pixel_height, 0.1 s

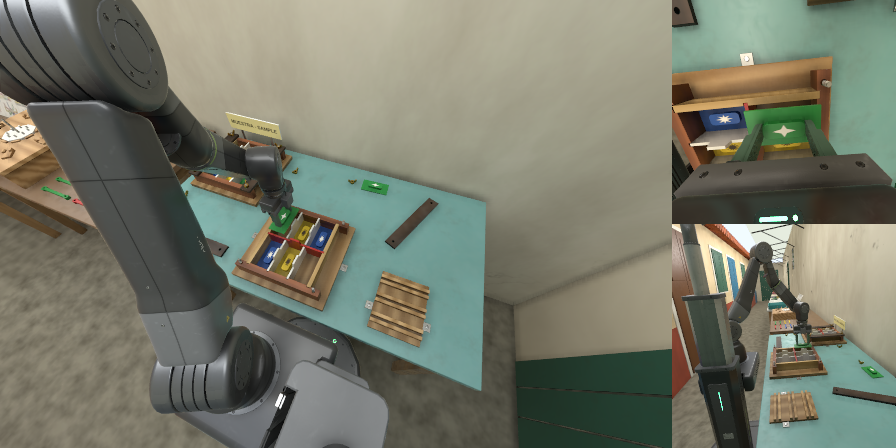R -175 607 441, 0 100 0, 37 0 93, 59. Base. Head -68 56. Camera 710, 0 83 56, 100 0 0

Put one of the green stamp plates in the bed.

R282215102500499500490 B500500500 E500500
